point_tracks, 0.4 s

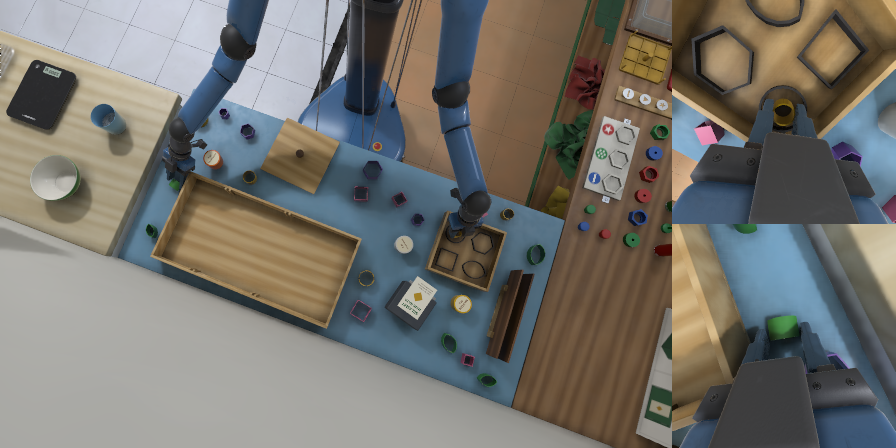R -549 -151 1387, -35 61 71, -82 -57 8, 45. L 408 28 1346, 4 39 92, -99 15 -2, 29. Base. Camera 1371, 0 -15 -99
0: (178.6, 154.0, 1.301)
1: (183.4, 184.7, 1.384)
2: (168.7, 174.2, 1.390)
10: (466.2, 216.8, 1.236)
11: (449.7, 232.5, 1.346)
12: (463.9, 230.2, 1.347)
base: (0.000, 0.000, 0.000)

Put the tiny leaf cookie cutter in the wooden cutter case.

0: (178.7, 154.3, 1.302)
1: (179.0, 181.7, 1.387)
2: (173.4, 177.7, 1.389)
10: (466.1, 216.5, 1.236)
11: (447.8, 232.5, 1.346)
12: (465.6, 229.7, 1.347)
